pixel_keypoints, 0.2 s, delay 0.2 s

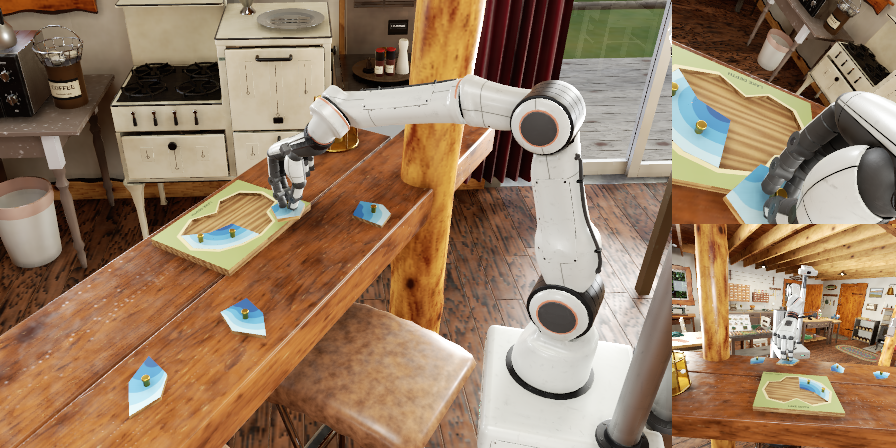R -106 -54 1516, -2 84 54, -63 -43 65, 2, tips 22 55 176, 34 75 178, 8 82 178, -14 59 81, -31 59 74. Base. Camera 895, 0 -83 -55

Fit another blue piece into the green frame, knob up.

R438377532441448531436446526t501511496i499496499m501495497r500502498l500500499 B500500500
